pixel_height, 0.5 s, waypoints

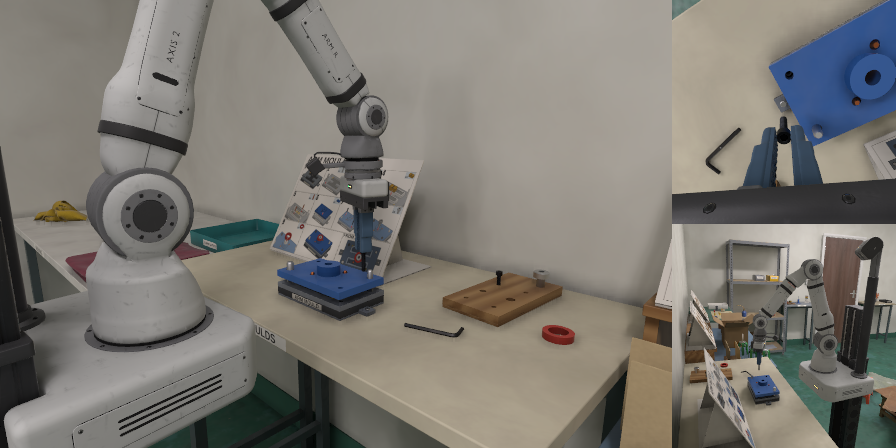R 46 209 792, 1 100 0, -34 1 94, 12. Camera 344, 0 21 98, 100 2 0

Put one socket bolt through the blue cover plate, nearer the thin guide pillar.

R339258110500488501495
